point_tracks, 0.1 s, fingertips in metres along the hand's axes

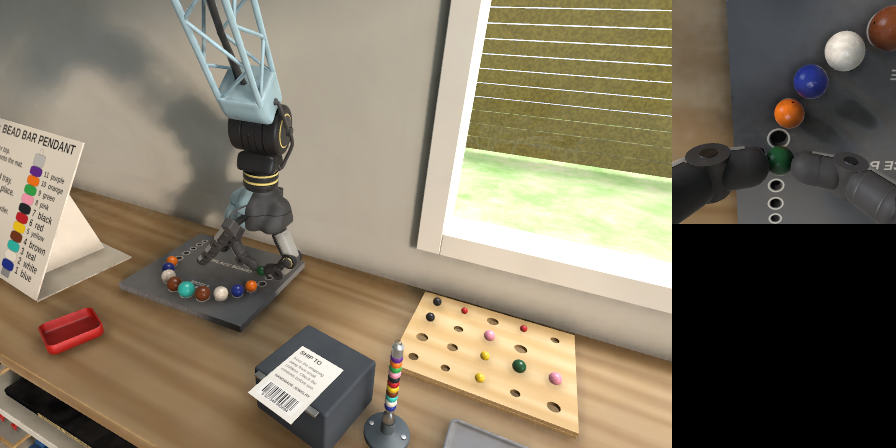R -145 89 785, -9 88 46, -90 -27 34, 13, tips 0 -22 158, 30 112 167, 0 15 160, -30 111 168. Camera 480, 3 -90 -44
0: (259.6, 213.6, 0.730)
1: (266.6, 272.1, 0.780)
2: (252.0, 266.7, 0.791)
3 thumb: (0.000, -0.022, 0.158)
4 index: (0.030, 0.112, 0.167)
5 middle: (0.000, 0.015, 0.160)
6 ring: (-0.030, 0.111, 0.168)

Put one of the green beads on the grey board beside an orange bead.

0: (260.0, 221.7, 0.737)
1: (264.0, 278.1, 0.789)
2: (255.4, 274.8, 0.796)
3 thumb: (0.000, -0.020, 0.157)
4 index: (0.030, 0.117, 0.163)
5 middle: (0.000, 0.013, 0.159)
